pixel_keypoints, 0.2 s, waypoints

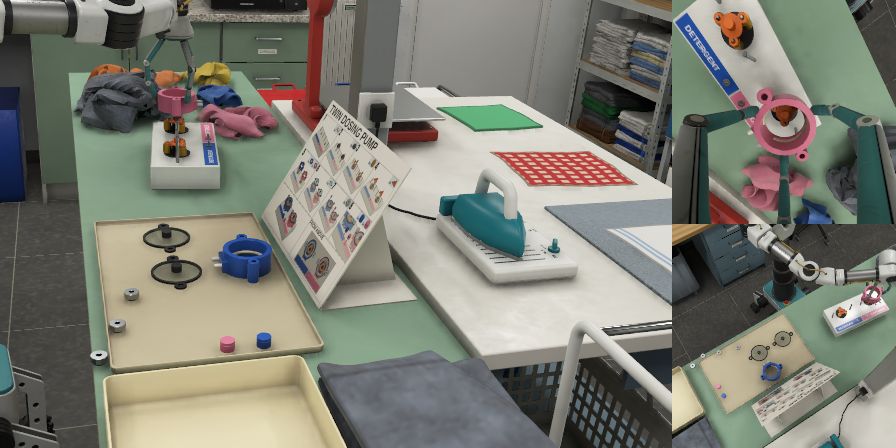R -405 -329 2153, -7 91 40, -64 -35 68, 88, tips 0 -48 199, 44 26 199, -45 26 200. Base. Camera 752, 7 -91 -40

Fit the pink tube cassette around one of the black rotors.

R341246503351323506332309501t500508500i488495499m512494499 B500499500
